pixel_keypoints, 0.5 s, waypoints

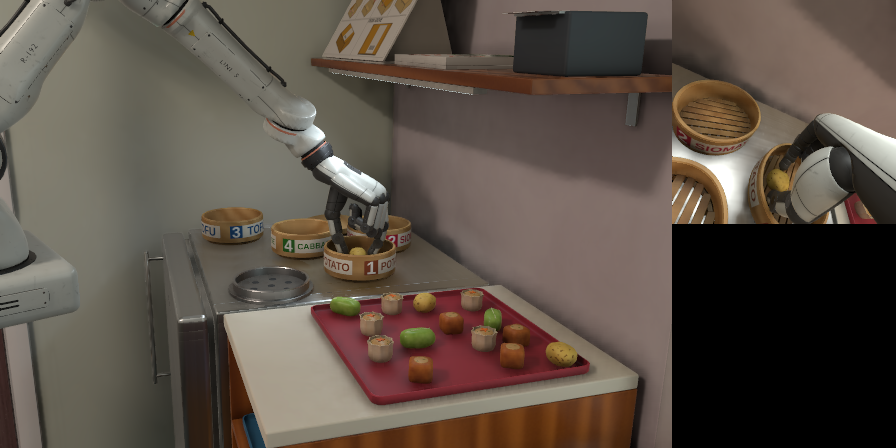R 45 48 1360, -1 96 27, 100 2 -4, 21, tips 21 37 177, 22 95 178, 9 63 91, -15 60 81, -31 59 74. Base. Camera 440, 0 -97 -26

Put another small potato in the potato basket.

R523432496510521497533521496t500498500i499503500m500498509r500498508l500498506 B500500500
